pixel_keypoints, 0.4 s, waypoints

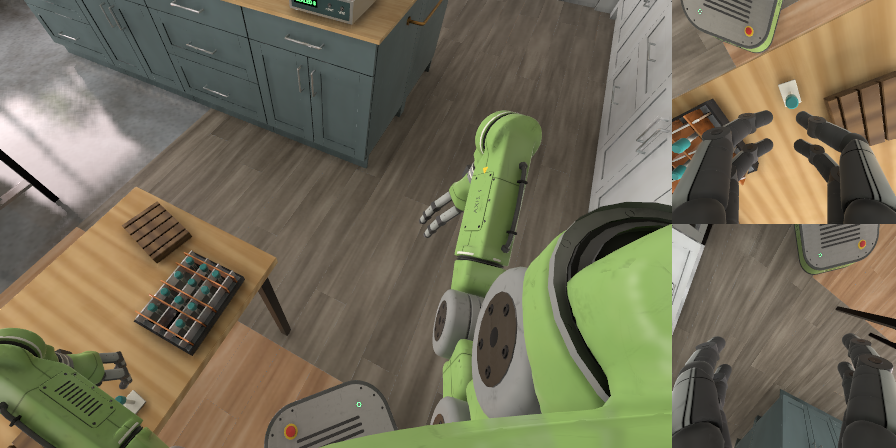R 276 -4 738, 0 54 84, -99 11 -8, 126, tips 18 -74 147, 18 74 147, -18 74 147, -18 -74 147. L -468 329 668, 0 53 85, -80 51 -32, 25, tips 19 20 146, 18 -21 147, -18 -20 146, -18 20 146. Base. Camera 1594, 0 -54 -84

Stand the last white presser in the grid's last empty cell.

R639447500 L232735503260756502286733502t500500500i500500500m500501500r500500500 B500500500
